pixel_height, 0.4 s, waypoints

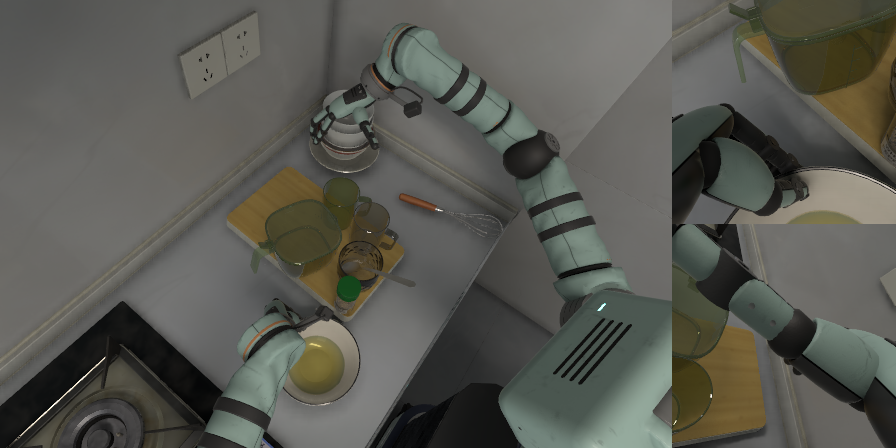R 63 573 553, 1 100 0, -99 0 -14, 73, tips 103 4 28, 18 89 104, 3 90 105. L -2 734 238, 49 87 7, 62 -29 -73, 0, tips 12 -31 104, 18 -42 105, 3 -44 104. Camera 796, 8 85 53, 100 -9 0

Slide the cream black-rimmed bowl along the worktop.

R341137223500500500499t500500500i500500500m500500500 L298322063500500500505t500504500i500496501m500496500
